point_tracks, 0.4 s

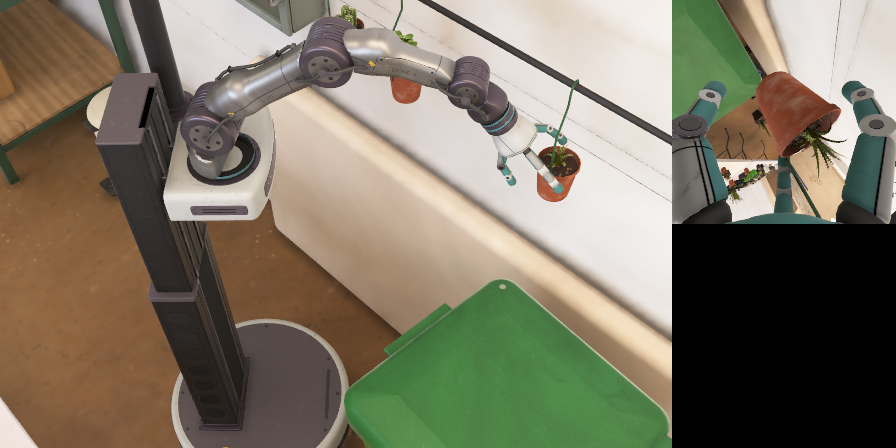R 361 -96 1452, 65 57 51, 73 -27 -63, 114, tips 0 -64 123, 55 32 123, -55 32 123. Camera 2403, -6 -62 -78
0: (504.5, 124.4, 1.391)
1: (508.7, 179.5, 1.494)
2: (577.0, 155.5, 1.410)
3: (0.000, -0.064, 0.123)
4: (0.055, 0.032, 0.123)
5: (-0.055, 0.032, 0.123)

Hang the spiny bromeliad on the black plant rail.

0: (472.3, 118.0, 1.396)
1: (474.7, 173.4, 1.501)
2: (543.5, 150.9, 1.419)
3: (0.000, -0.065, 0.123)
4: (0.056, 0.033, 0.123)
5: (-0.056, 0.032, 0.123)
